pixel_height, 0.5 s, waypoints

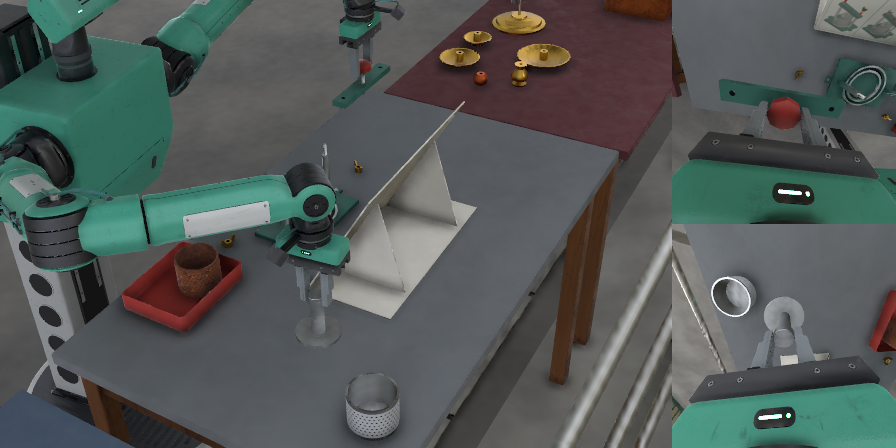R -79 999 1162, -1 100 0, -91 -1 41, 29. L 15 955 1908, 0 100 0, -52 -1 -85, 47. Camera 1212, -3 59 81, 100 5 0

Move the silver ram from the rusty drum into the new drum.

R364332205499500499471 L360064259500500500490
